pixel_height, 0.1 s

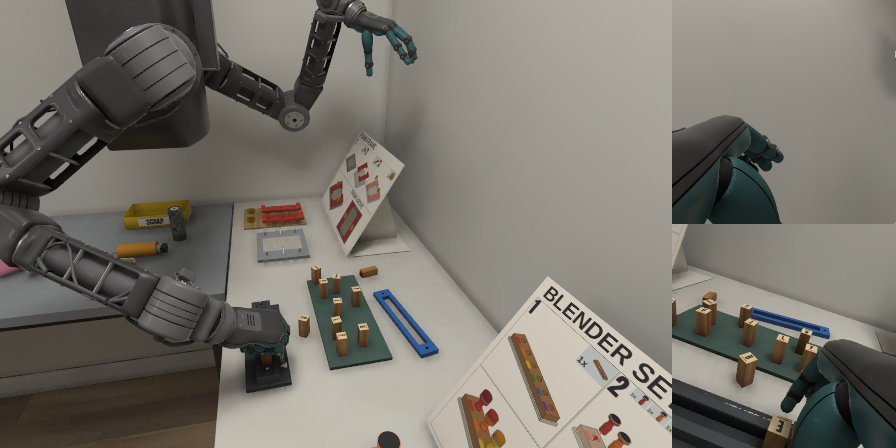R -126 510 529, 0 94 35, 97 -8 22, 26, tips 15 18 124, 15 75 126, 6 43 73, -10 40 65. L 131 64 1031, 34 94 -3, -74 29 61, 96, tips 15 12 123, 21 -106 124, 4 -106 125, -13 -107 122. Base. Camera 562, 0 44 90, 100 -1 0

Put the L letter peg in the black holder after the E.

R267337068500500500501t500500500i500500500m501501502r500500501 L387065497 B500500500
